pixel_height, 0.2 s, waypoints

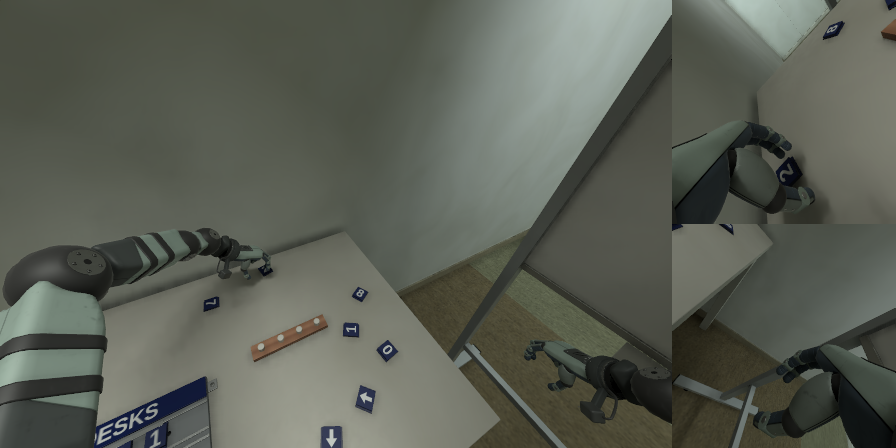R 457 585 211, -1 100 1, -12 -1 99, 47, tips 12 9 104, 19 69 105, 5 69 105, -8 34 55. L -247 582 492, 0 100 -1, -75 0 -66, 48, tips 13 -9 105, 20 -70 106, 5 -70 106, -8 -34 55. Base. Camera 642, 0 62 78, 100 0 0

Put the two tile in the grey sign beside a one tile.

R540369057500500500501t500499500i500500500m500500500r500500500 L257271059500500500500t500500500i500500500m500500500r500500500 B506500477
